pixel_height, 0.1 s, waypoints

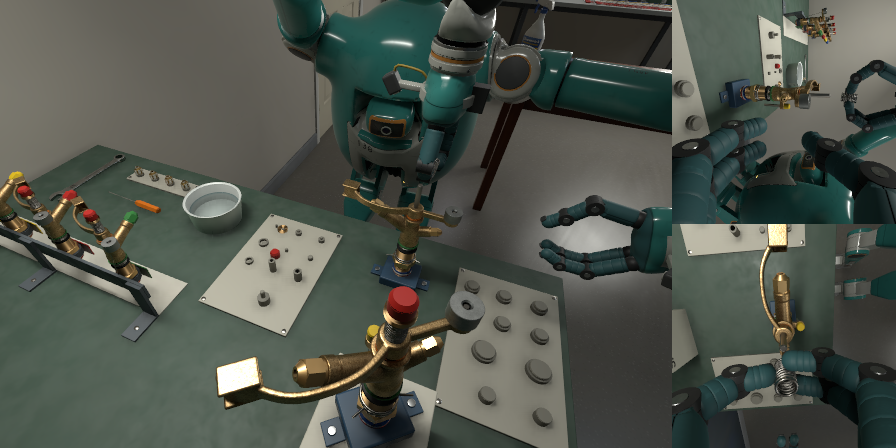R 139 284 414, 0 100 1, 41 -1 91, 7, tips 0 -14 129, 12 7 130, -12 13 131. L 312 337 337, -85 34 39, -28 -94 22, 30, tips 0 24 145, 12 -23 146, -12 -23 146. Base. Camera 537, 1 69 73, 100 -2 0

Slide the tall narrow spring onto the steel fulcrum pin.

R422175245503500496493t500504498i500500501m500494497 L553236200500499500501t500500500i500500500m500500500 B501500500
